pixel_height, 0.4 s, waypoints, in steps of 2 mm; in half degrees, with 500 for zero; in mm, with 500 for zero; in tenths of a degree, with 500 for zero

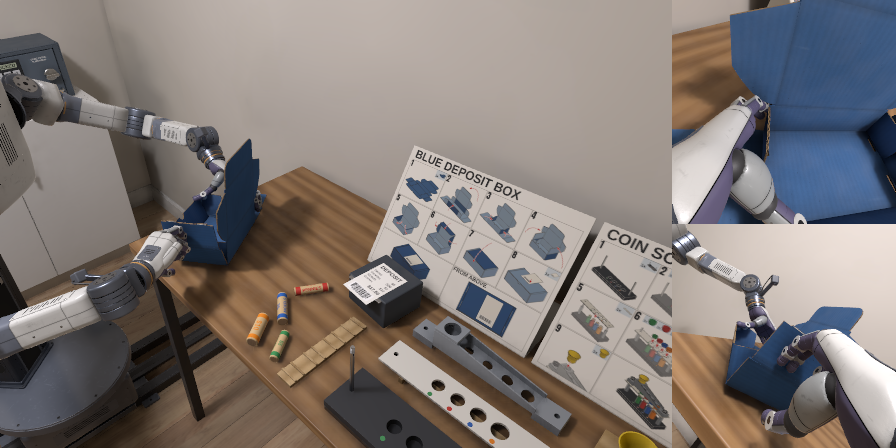R -363 684 836, 17 75 64, 20 -67 72, 56, tips 15 11 125, 24 82 126, 6 82 126, -10 40 66, -21 39 59. L -301 723 1090, -12 61 -78, -99 -15 4, 96, tips 15 36 107, 21 -130 107, 4 -131 108, -13 -131 105, -31 -125 83. Base. Camera 1553, 0 58 81, 100 0 0

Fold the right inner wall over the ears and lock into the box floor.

R191238432486488502501t500500500i500501500m500501499r500499499l500500500 L225206415500500500500t500499501i501502501m500500500r500500500l500500500 B500500500
